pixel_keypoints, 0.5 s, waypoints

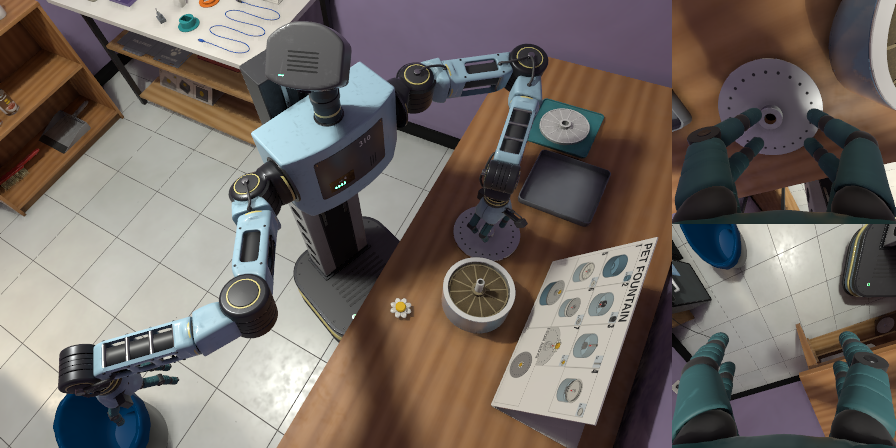R -412 362 998, 14 50 85, 78 -58 22, 112, tips 19 -66 131, 19 66 131, -19 66 131, -19 -66 131. L 405 7 1238, 14 51 85, -78 59 -23, 46, tips 18 31 131, 19 -31 131, -19 -31 131, -19 31 131. Base. Camera 1201, -14 -51 -85

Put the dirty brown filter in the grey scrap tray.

R277733500281782500334721500 L653518381638566392655544391t500499500i500499500m500500500r500500500 B500500500
